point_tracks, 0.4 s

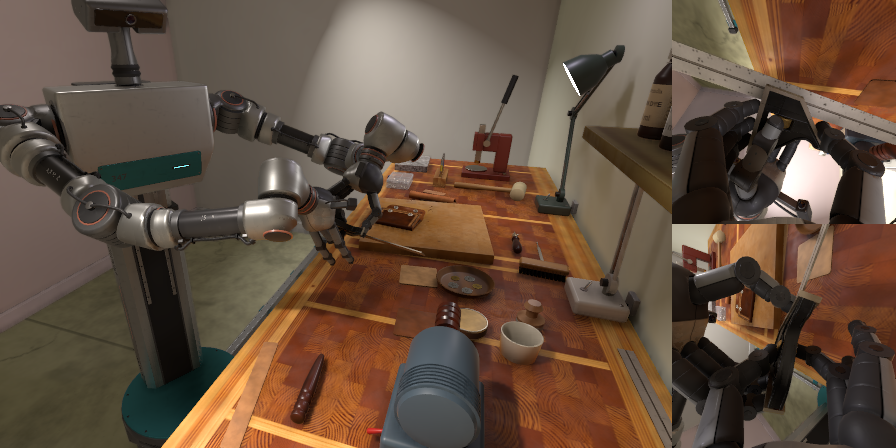R 12 5 883, 47 33 81, -5 93 -35, 10, tips 0 -14 143, 23 78 145, 0 13 145, -23 78 145. L 21 -2 881, -39 91 -13, 88 33 -33, 67, tips 0 45 145, 23 -34 146, 0 -40 146, -23 -46 146. Base. Camera 512, 0 -91 -40
0: (312.7, 205.7, 0.785)
1: (340.7, 219.2, 0.888)
2: (340.1, 231.6, 0.877)
3: (0.000, -0.014, 0.143)
4: (0.023, 0.078, 0.145)
5: (0.000, 0.013, 0.145)
6: (-0.023, 0.078, 0.145)
10: (364.4, 174.7, 0.897)
11: (361.8, 228.8, 0.866)
12: (327.2, 216.0, 0.895)
13: (0.000, 0.045, 0.145)
14: (0.023, -0.034, 0.146)
15: (0.000, -0.040, 0.146)
16: (-0.023, -0.046, 0.146)
base: (0.000, 0.000, 0.000)

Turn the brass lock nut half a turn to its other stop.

0: (313.0, 205.3, 0.784)
1: (340.5, 221.0, 0.886)
2: (341.0, 229.2, 0.878)
3: (0.000, 0.009, 0.130)
5: (0.000, -0.023, 0.122)
10: (363.8, 174.6, 0.897)
11: (357.9, 227.6, 0.869)
12: (329.2, 216.9, 0.893)
13: (0.000, 0.013, 0.138)
14: (0.023, -0.023, 0.144)
15: (0.000, -0.023, 0.144)
16: (-0.023, -0.022, 0.143)
